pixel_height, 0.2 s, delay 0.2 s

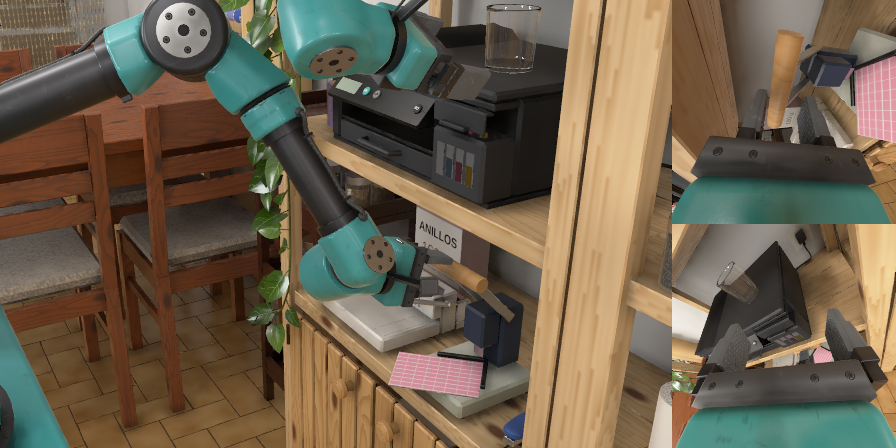R 134 160 902, 78 25 58, 44 44 -78, 94. L 156 524 1067, 84 26 48, -22 97 -13, 40. Camera 763, 0 38 92, 100 0 0

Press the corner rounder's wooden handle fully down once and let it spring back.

R449056603 L437269244500498501500
